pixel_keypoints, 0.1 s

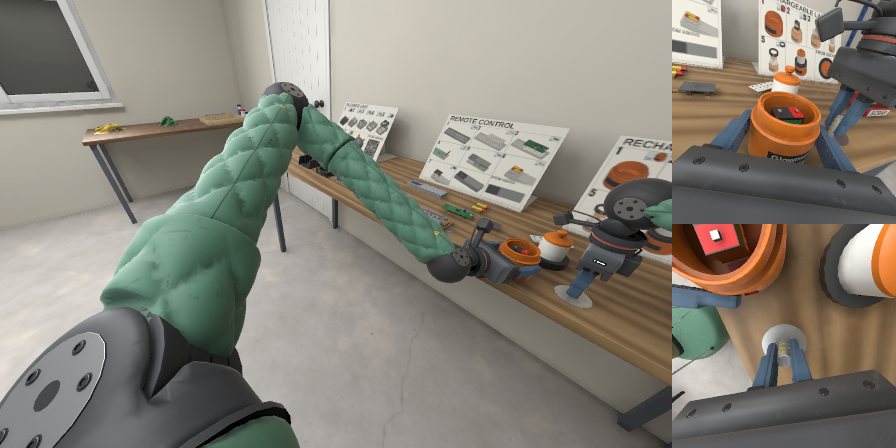R 527 141 518, 1 84 54, 79 -34 51, 17. L 440 81 579, 95 -1 31, 27 52 -81, 83. Base. Camera 426, -1 -84 -54

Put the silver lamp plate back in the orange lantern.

R775522485739591495742585479 L640552500696567508662532494 B500500500
